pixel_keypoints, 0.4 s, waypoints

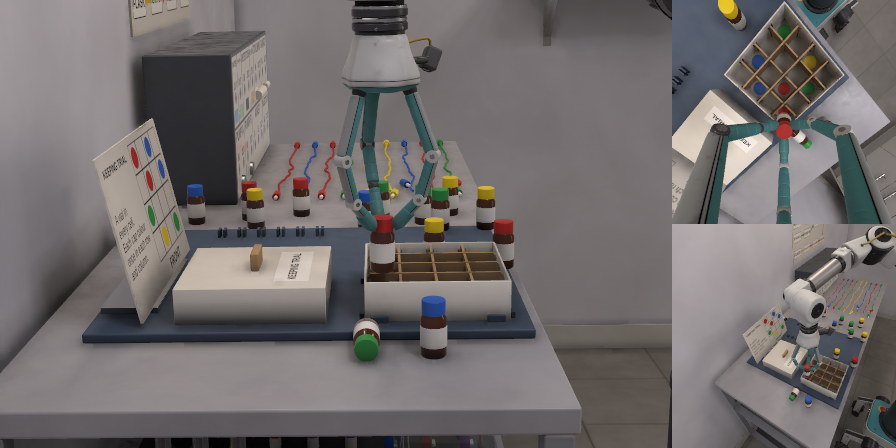R 52 -7 1126, 2 97 25, 23 24 -95, 20, tips 0 -16 199, 14 8 199, -14 8 199. Base. Camera 403, -2 -97 -25

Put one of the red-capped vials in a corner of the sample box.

R545366506542520499549528512t500505499i492496497m508496498
